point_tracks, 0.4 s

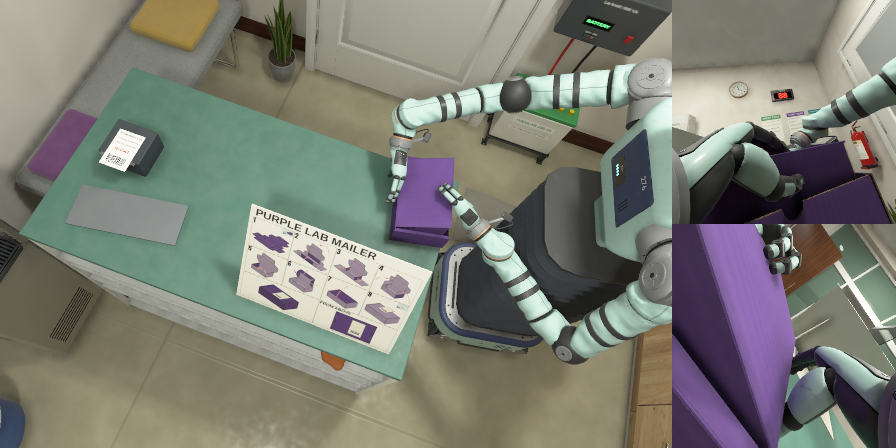R 154 -104 1329, -27 61 75, -3 77 -64, 81, tips 13 -11 103, 18 89 104, 3 90 105. L 303 -89 1273, -39 -62 68, 60 39 70, 27, tips 15 -22 104, 18 -60 105, 4 -65 105. Base. Camera 2101, 8 -38 -92
0: (406.0, 155.6, 1.239)
1: (389.0, 173.6, 1.361)
2: (390.5, 199.1, 1.297)
3: (0.013, -0.011, 0.103)
4: (0.018, 0.089, 0.104)
5: (0.003, 0.090, 0.105)
10: (473.4, 217.1, 1.191)
11: (450.9, 193.7, 1.289)
12: (443.4, 186.0, 1.256)
13: (0.015, -0.022, 0.104)
14: (0.018, -0.060, 0.105)
15: (0.004, -0.065, 0.105)
base: (0.000, 0.000, 0.000)

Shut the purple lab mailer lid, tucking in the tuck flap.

0: (405.7, 155.8, 1.239)
1: (388.8, 173.7, 1.361)
2: (390.2, 199.3, 1.297)
5: (0.003, 0.089, 0.105)
10: (471.2, 216.0, 1.183)
11: (455.7, 195.5, 1.290)
12: (443.0, 188.5, 1.265)
13: (0.015, -0.019, 0.104)
14: (0.018, -0.062, 0.105)
15: (0.004, -0.067, 0.105)
